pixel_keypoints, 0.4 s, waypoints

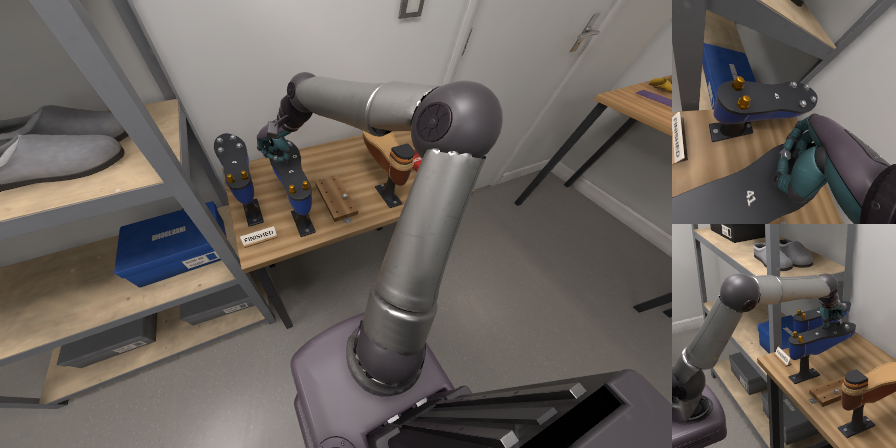R -171 -182 717, 1 61 79, -90 -33 27, 5, tips 17 32 105, 18 60 107, 7 43 71, -10 40 63, -21 39 56. Base. Camera 626, 0 -61 -79

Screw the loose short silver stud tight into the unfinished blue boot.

R432348498441409496441403500t501507497i501491496m500500495r500500496l500501497 B500500500
